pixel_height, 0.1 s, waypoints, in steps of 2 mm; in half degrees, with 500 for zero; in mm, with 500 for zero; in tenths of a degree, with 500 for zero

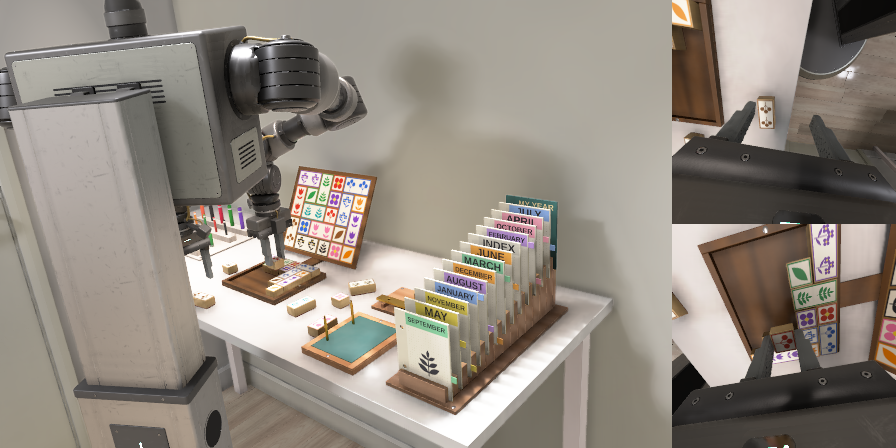R -218 577 1417, 0 100 0, 68 0 73, 30. L -400 563 1299, 5 100 0, -75 4 -66, 76. Base. Camera 1452, -4 33 94, 99 11 0

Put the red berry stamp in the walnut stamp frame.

R270261432501501501492 L179287443499502504500 B499500500
